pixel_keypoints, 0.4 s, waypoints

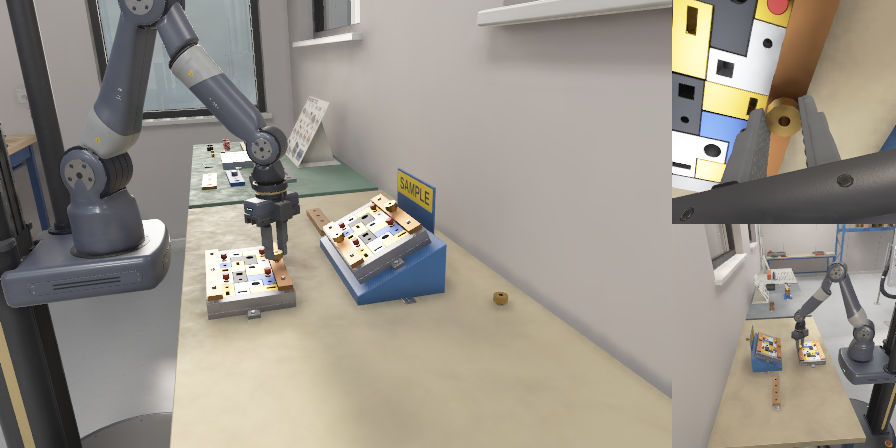R -127 57 1059, 4 95 32, 68 -26 68, 25. Base. Camera 457, -3 -95 -32

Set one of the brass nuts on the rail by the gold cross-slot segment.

R435459502434541517443541485 B500500500
